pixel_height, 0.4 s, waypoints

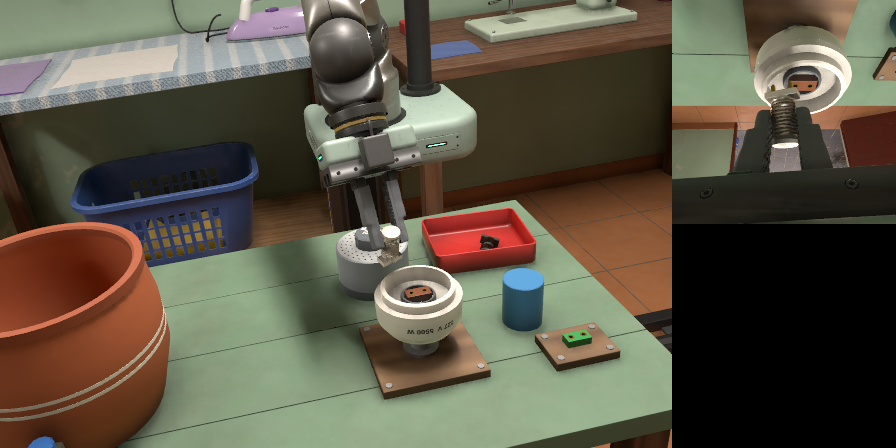R 21 390 690, 16 86 -48, 95 0 32, 19. Camera 551, -5 47 88, 99 10 0

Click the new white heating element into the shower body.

R409236163475536496482
